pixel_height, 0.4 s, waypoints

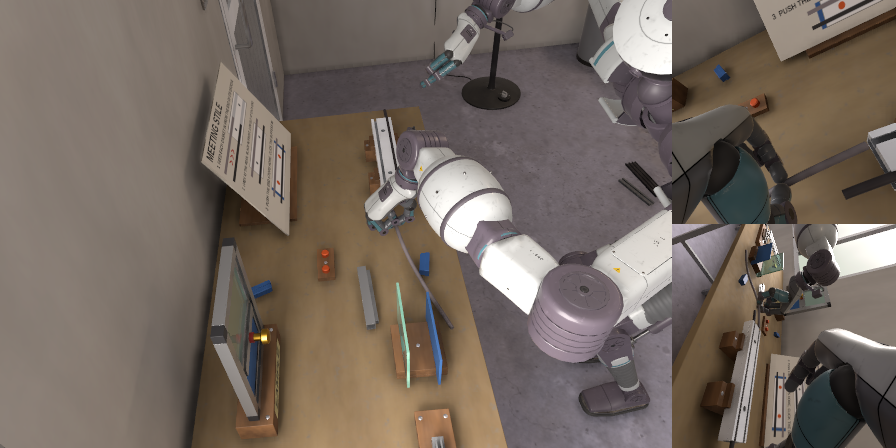R 169 822 1329, -69 71 11, -30 -16 -94, 47, tips 22 11 154, 22 104 155, 9 55 93. L 50 974 927, 26 96 12, 94 -28 21, 0, tips 25 -46 133, 27 -68 135, 9 -56 79. Base. Camera 1024, -7 71 70, 100 10 0

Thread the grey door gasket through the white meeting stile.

R428075202500500500501t500500500i500500500m500500500 L395222050t501489494i502510494m500501500 B500500500
